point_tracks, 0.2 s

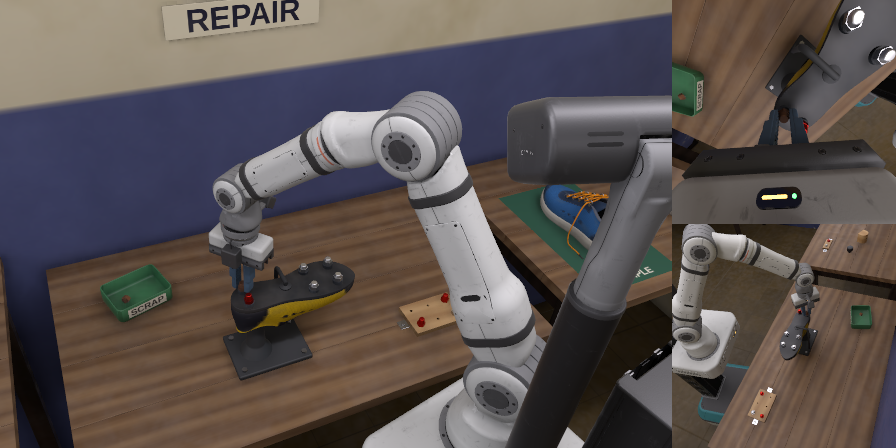R -180 113 1222, -6 78 62, 91 30 -28, 15. Base. Camera 1057, 6 -78 -63
0: (239.9, 234.1, 1.147)
1: (233.8, 278.9, 1.227)
2: (249.7, 284.8, 1.217)
base: (0.000, 0.000, 0.000)

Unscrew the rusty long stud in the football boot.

0: (240.4, 233.5, 1.146)
1: (236.8, 281.2, 1.221)
2: (247.4, 281.1, 1.223)
